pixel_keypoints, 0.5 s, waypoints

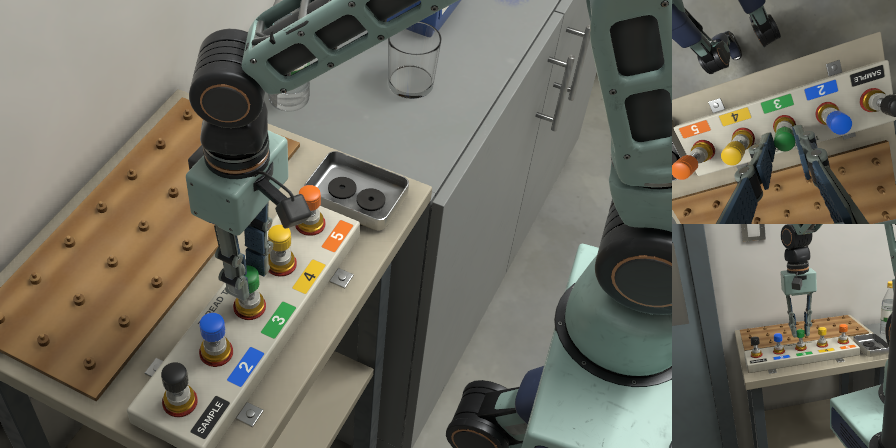R -99 51 1096, -2 65 76, -51 65 -57, 28. Camera 961, 1 -65 -76

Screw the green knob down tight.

R405461500422552497400584503
